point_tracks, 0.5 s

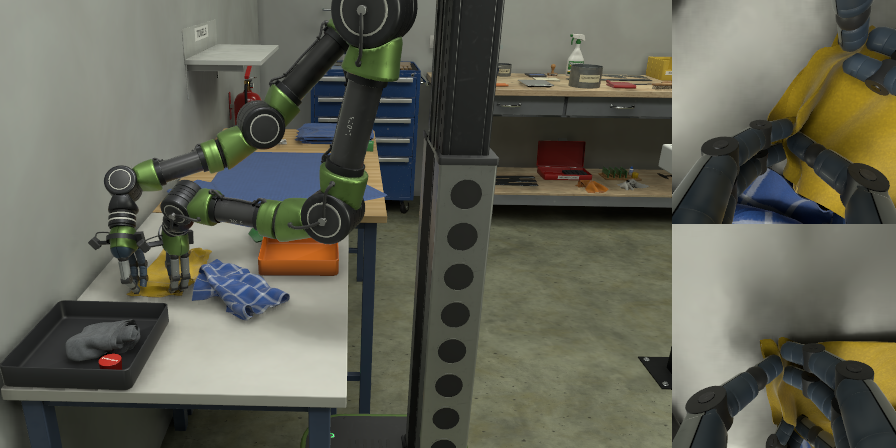R -464 143 1439, 11 91 40, 4 -40 91, 0, tips 0 -9 146, 12 6 147, -12 5 147. L -372 145 1440, -5 95 32, -52 -30 80, 0, tips 0 11 144, 12 -1 146, -12 -3 146. Base. Camera 686, 1 -93 -37
0: (123.0, 238.0, 1.391)
1: (134.5, 286.6, 1.430)
2: (137.4, 282.4, 1.448)
3: (0.000, -0.009, 0.146)
4: (0.012, 0.006, 0.147)
5: (-0.012, 0.005, 0.147)
10: (173.7, 236.7, 1.401)
11: (174.1, 283.4, 1.448)
12: (176.8, 286.7, 1.432)
13: (0.000, 0.011, 0.144)
14: (0.012, -0.001, 0.146)
15: (-0.012, -0.003, 0.146)
base: (0.000, 0.000, 0.000)

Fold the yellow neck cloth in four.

0: (123.2, 234.2, 1.393)
1: (134.7, 282.8, 1.432)
2: (137.6, 278.6, 1.450)
3: (0.000, 0.014, 0.133)
4: (0.012, -0.011, 0.138)
5: (-0.012, -0.014, 0.138)
10: (174.7, 233.4, 1.402)
11: (175.2, 280.3, 1.448)
12: (177.9, 283.5, 1.432)
13: (0.000, -0.008, 0.135)
14: (0.012, 0.014, 0.138)
15: (-0.012, 0.012, 0.138)
